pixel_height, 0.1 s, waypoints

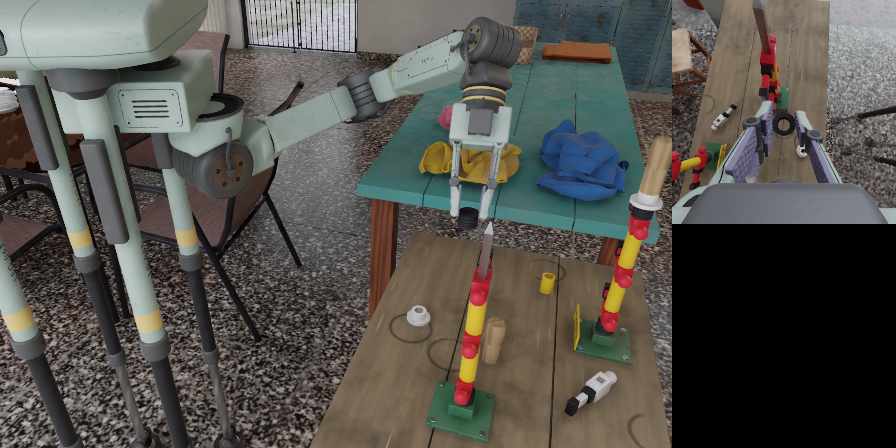R 193 398 699, -15 82 -55, -96 0 27, 27. Base. Camera 697, -1 52 85, 100 2 0

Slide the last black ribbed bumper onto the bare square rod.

R476192339500500500473 B499500500
